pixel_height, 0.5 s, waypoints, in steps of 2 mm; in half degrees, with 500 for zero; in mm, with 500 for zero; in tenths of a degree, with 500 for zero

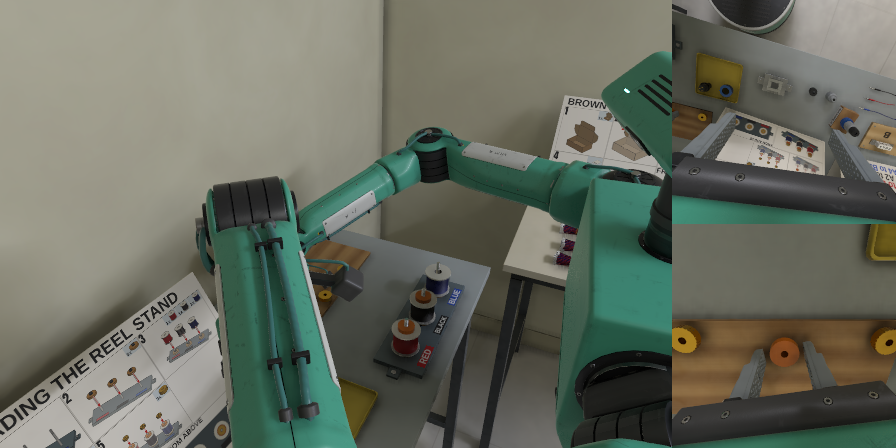R -119 812 858, -1 100 -1, -29 -1 -96, 45. L -87 476 419, 0 100 0, -37 0 -93, 110. Base. Camera 1644, -2 55 83, 100 3 0

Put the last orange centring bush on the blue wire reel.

R293320415500500500475 L274370584500500500500 B500500500
